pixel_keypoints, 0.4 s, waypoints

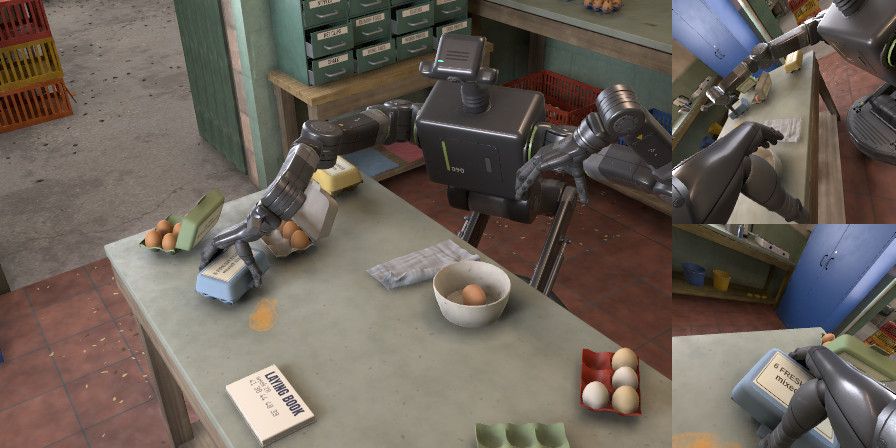R -226 112 1559, -9 92 38, -95 -20 25, 96, tips 15 -19 119, 21 107 123, 5 103 125, -12 101 121, -28 103 103. L 429 -62 1457, 8 84 53, 90 17 -41, 96, tips 15 12 123, 21 -106 124, 4 -106 125, -13 -107 121, -28 -102 103. Camera 944, -8 -85 -53

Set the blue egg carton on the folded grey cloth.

R402502499423588498377570500t498507502i500494502m500494501r500500500l500498501 L719370500t500500500i500500500m500500500r500501500l500498499
